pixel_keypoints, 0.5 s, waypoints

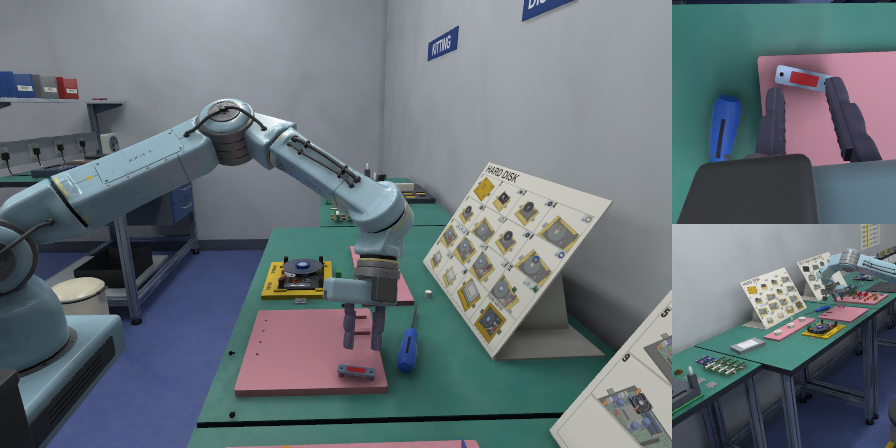R 54 173 584, -9 98 -17, -96 -12 -25, 31. Base. Camera 1219, 0 -96 -29

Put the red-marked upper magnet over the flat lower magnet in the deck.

R536550451542662527522677483 B500500500
